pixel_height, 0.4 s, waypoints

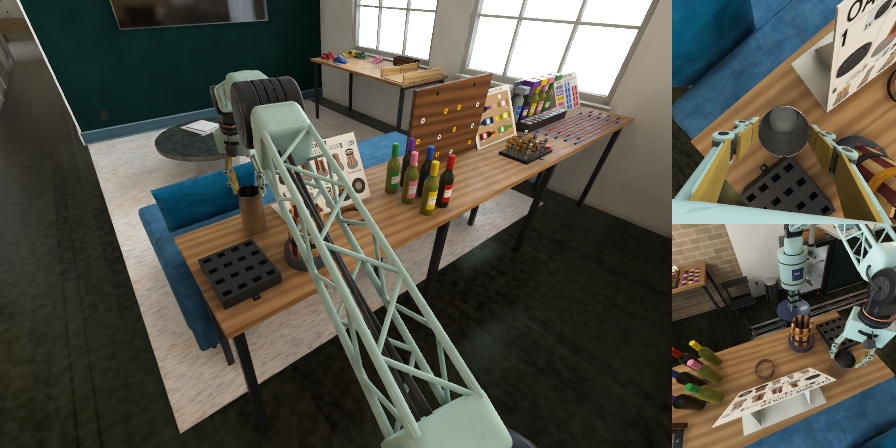R -327 631 1074, 2 100 8, 98 0 -20, 91. Base. Camera 810, 0 59 80, 100 0 0

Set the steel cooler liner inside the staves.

R250166279500500500490 B500500500
